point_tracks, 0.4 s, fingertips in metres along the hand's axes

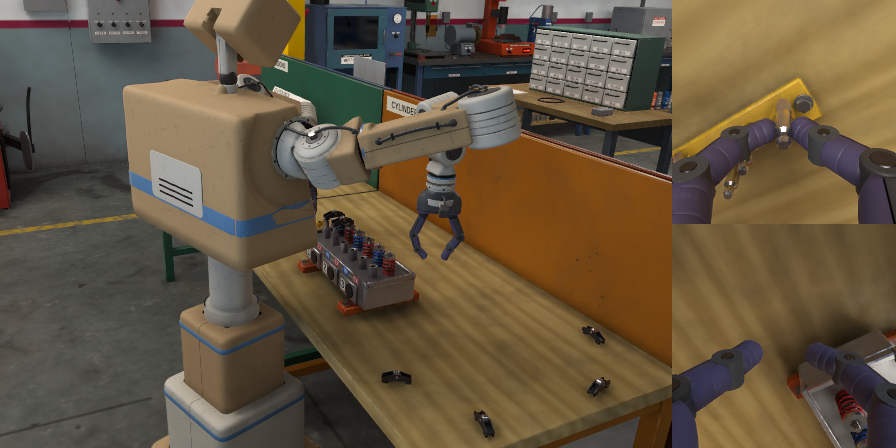R 213 63 1344, -3 93 36, -100 -6 7, 28, tips 0 -22 146, 0 22 146. L -70 -46 1972, 8 93 36, 7 -36 93, 7, tips 0 12 146, 0 -12 146. Base. Camera 750, 3 -93 -37
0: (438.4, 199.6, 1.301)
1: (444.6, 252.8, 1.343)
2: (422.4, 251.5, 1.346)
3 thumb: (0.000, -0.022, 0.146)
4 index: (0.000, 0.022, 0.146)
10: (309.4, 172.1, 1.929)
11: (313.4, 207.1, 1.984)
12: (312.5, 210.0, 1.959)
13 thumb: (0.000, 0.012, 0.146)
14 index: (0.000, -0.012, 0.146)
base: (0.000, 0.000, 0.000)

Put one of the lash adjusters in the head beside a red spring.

0: (438.3, 199.6, 1.300)
1: (444.5, 252.7, 1.343)
2: (422.3, 251.4, 1.346)
3 thumb: (0.000, -0.023, 0.146)
4 index: (0.000, 0.022, 0.147)
10: (309.3, 152.2, 1.905)
11: (313.2, 188.6, 1.957)
12: (312.5, 190.5, 1.938)
13 thumb: (0.000, 0.004, 0.143)
14 index: (0.000, 0.001, 0.141)
